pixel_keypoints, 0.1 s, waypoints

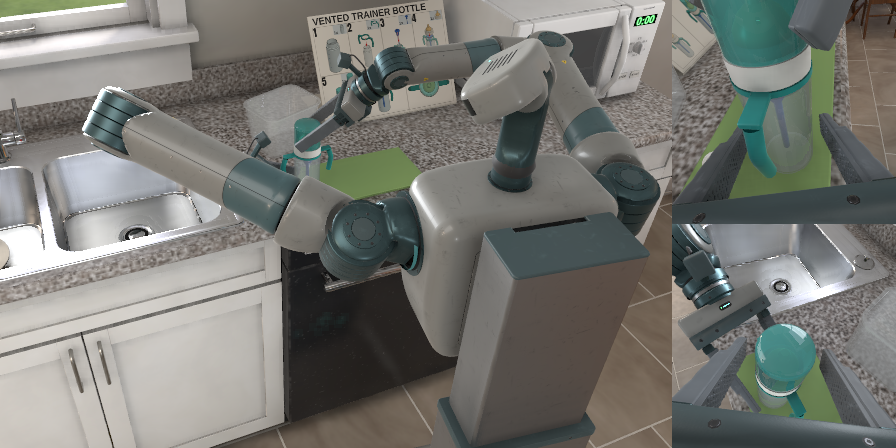R -67 -202 1579, -73 46 51, 14 -62 77, 86. L -70 -102 1657, 65 6 76, 64 50 -59, 82. Base. Camera 1008, 3 -78 -62

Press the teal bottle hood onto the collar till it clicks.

R528300480484363480491327482 L412421468464446469438415470 B500500500
